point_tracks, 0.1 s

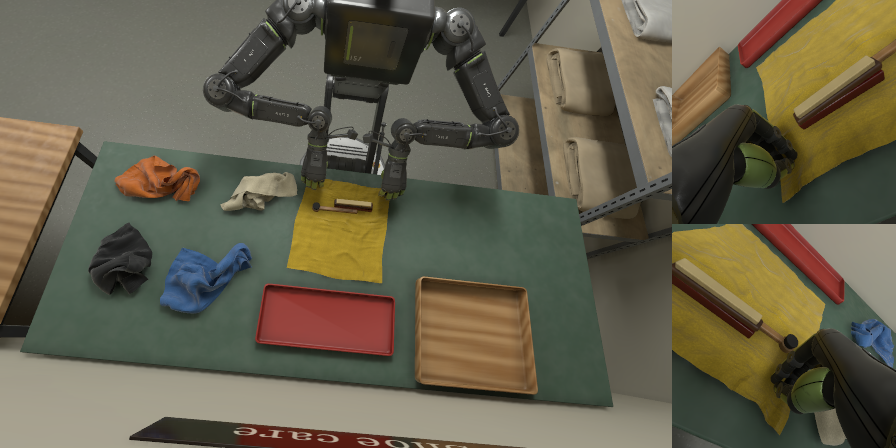R -58 -139 1082, -9 36 93, -9 93 -36, 0, tips 14 44 123, 22 52 126, 4 50 125, -12 51 122, -27 53 110. L 159 -107 1087, -8 36 93, 8 -93 37, 0, tips 14 -44 123, 22 -52 126, 3 -50 126, -13 -51 122, -28 -53 109. Base. Camera 1005, 8 -33 -94
0: (319.3, 163.1, 0.971)
1: (318.0, 179.3, 1.086)
2: (317.4, 184.5, 1.079)
3: (0.014, 0.044, 0.123)
4: (0.022, 0.052, 0.126)
5: (0.004, 0.050, 0.125)
6: (-0.012, 0.051, 0.122)
7: (-0.027, 0.053, 0.110)
10: (390.6, 173.6, 0.975)
11: (382.0, 188.8, 1.091)
12: (381.8, 194.0, 1.083)
13: (0.014, -0.044, 0.123)
14: (0.022, -0.052, 0.126)
15: (0.003, -0.050, 0.126)
16: (-0.013, -0.051, 0.122)
17: (-0.028, -0.053, 0.109)
base: (0.000, 0.000, 0.000)

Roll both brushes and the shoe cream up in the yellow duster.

0: (319.3, 164.4, 0.969)
1: (318.0, 180.5, 1.085)
2: (317.3, 185.7, 1.077)
3: (0.014, 0.045, 0.122)
4: (0.022, 0.050, 0.125)
10: (390.1, 174.9, 0.974)
11: (381.6, 190.0, 1.089)
12: (381.4, 195.3, 1.081)
13: (0.014, -0.047, 0.122)
14: (0.022, -0.049, 0.125)
15: (0.004, -0.049, 0.125)
